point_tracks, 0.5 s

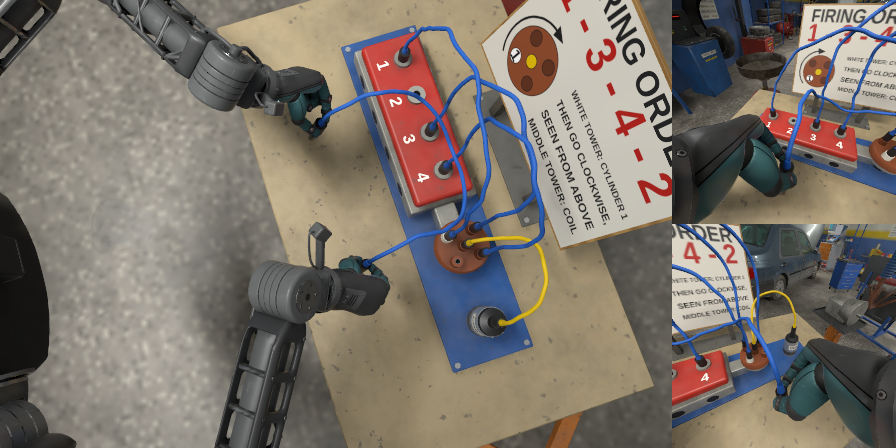R 48 68 884, 7 -29 95, 87 49 8, 4, tips 15 33 124, 16 59 125, 6 45 64, -10 42 56. L -28 -171 918, 29 54 79, -57 76 -31, 7, tips 17 -31 124, 16 -61 125, 7 -45 63, -10 -43 55. Base. Camera 1956, 0 -15 -99
0: (362.6, 295.4, 0.769)
1: (358.1, 261.3, 0.883)
2: (370.8, 268.4, 0.884)
3: (0.015, 0.033, 0.124)
4: (0.016, 0.059, 0.125)
5: (0.006, 0.045, 0.064)
6: (-0.010, 0.042, 0.056)
10: (293.3, 68.2, 0.824)
11: (313.8, 127.8, 0.914)
12: (323.0, 116.6, 0.923)
13: (0.017, -0.031, 0.124)
14: (0.016, -0.061, 0.125)
15: (0.007, -0.045, 0.063)
16: (-0.010, -0.043, 0.055)
base: (0.000, 0.000, 0.000)

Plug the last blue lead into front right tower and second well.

0: (394.1, 289.2, 0.772)
1: (386.9, 254.6, 0.885)
2: (397.3, 260.6, 0.887)
3: (0.020, 0.060, 0.113)
4: (0.021, 0.033, 0.113)
6: (-0.010, 0.043, 0.056)
10: (323.4, 56.3, 0.829)
11: (342.9, 115.8, 0.920)
12: (349.5, 107.6, 0.926)
13: (0.018, -0.059, 0.113)
14: (0.020, -0.035, 0.113)
15: (0.007, -0.045, 0.062)
